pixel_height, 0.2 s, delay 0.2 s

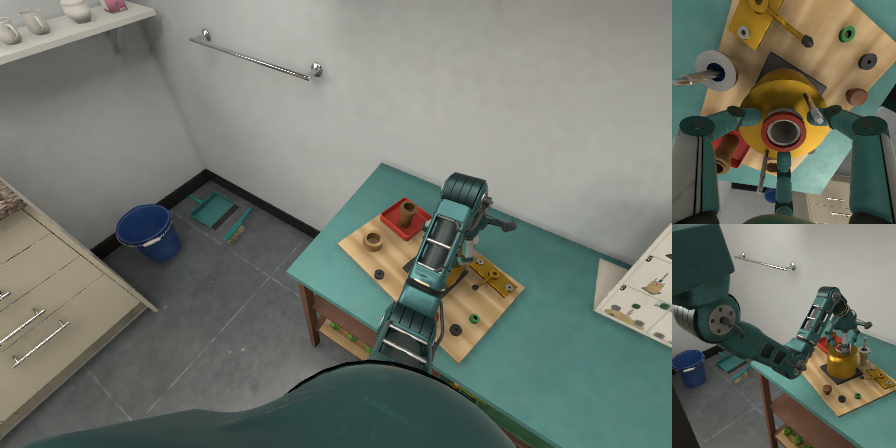R 279 601 406, 0 100 0, -77 0 -64, 60, tips 0 -38 148, 33 19 147, -33 19 147. Base. Camera 739, 0 78 62, 100 0 0

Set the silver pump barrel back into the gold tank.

R448244140500500500505t500498500i502502501m499501501 B500500500
